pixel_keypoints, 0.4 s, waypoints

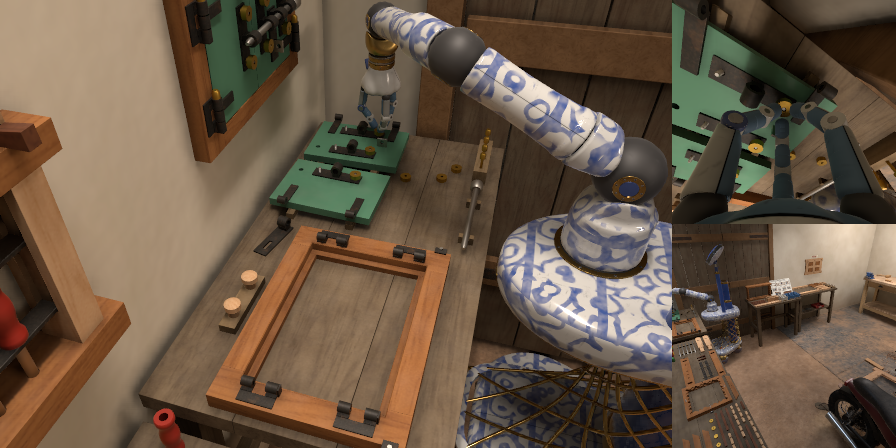R 106 -244 1378, 2 77 64, 96 16 -22, 12, tips 0 -12 147, 12 10 148, -14 5 148. Base. Camera 1557, -1 -77 -64

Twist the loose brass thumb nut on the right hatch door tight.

R544280500539352493546346507t500501499i499496499m504501499 B500500500
